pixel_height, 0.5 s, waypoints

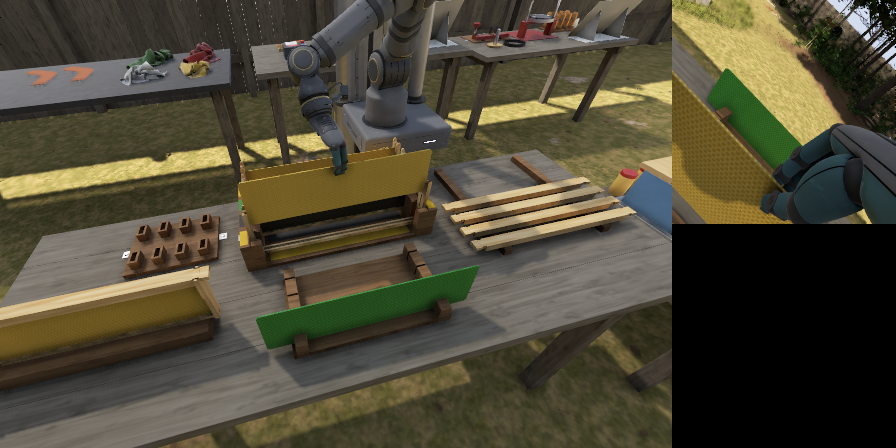R -5 373 568, 10 99 -5, 32 -8 -94, 0, tips 13 33 105, 18 46 105, 4 45 105. Base. Camera 613, -2 69 72, 100 3 0

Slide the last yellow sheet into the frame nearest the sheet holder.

R339202143500500502500t500504498i500499500m500499500 B500500500
